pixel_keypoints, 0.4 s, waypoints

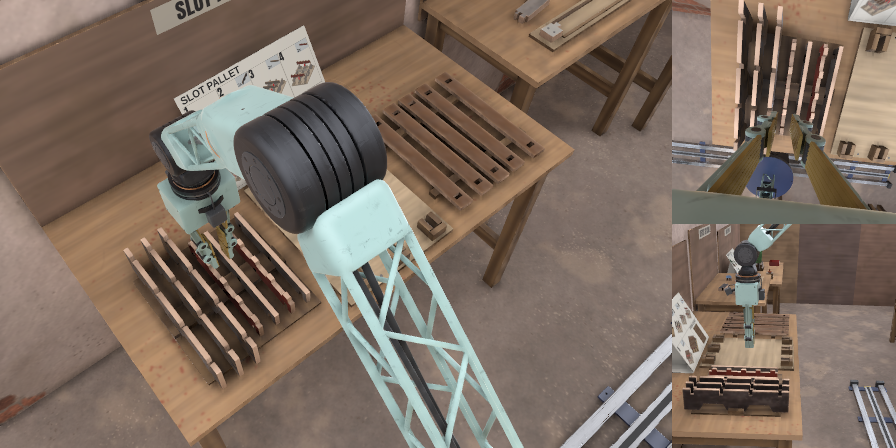R -247 59 1321, 2 57 82, 77 -53 35, 25. Base. Camera 2171, 1 -56 -83

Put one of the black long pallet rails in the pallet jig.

R356534575358584570374568569
